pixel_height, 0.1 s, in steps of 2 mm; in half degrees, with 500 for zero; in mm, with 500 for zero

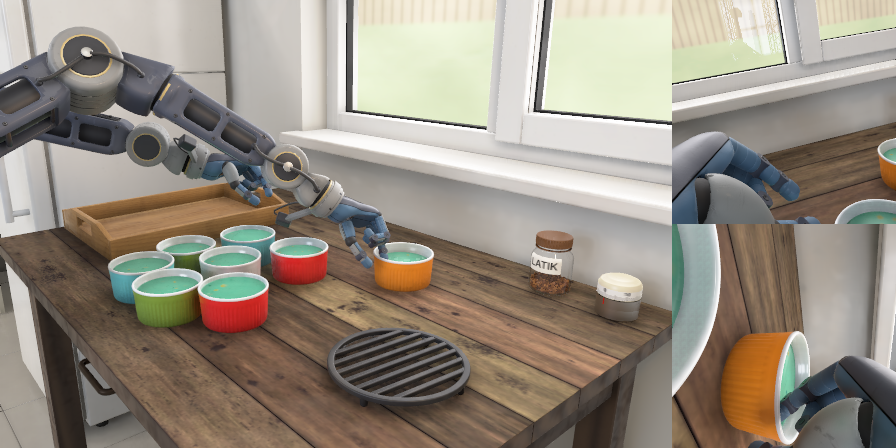R 65 344 923, 39 83 -41, 78 -5 63, 11, tips 13 24 104, 13 58 106, 5 37 63, -8 34 56. L -137 262 1038, 64 70 -31, -64 26 -72, 9, tips 13 -24 105, 13 -54 105, 5 -37 62, -9 -33 56. Camera 1159, 0 29 96, 100 0 0

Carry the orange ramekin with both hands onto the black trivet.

R358261407500500500498t500500500i501494499m500500500r500500500 L260194448500500500501t500501500i500499500m500500500r500500500
